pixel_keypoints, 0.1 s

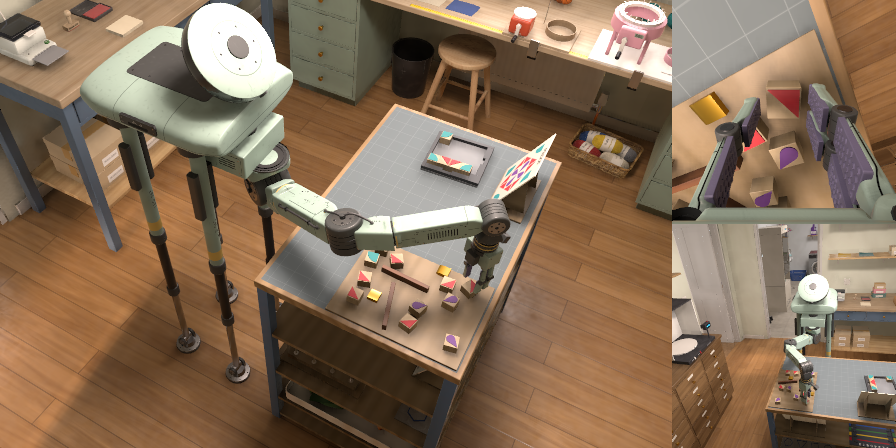R 374 146 1728, -3 66 75, 56 63 -54, 44. Base. Camera 1455, 2 -66 -75

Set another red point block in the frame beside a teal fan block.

R644542506 B500500500
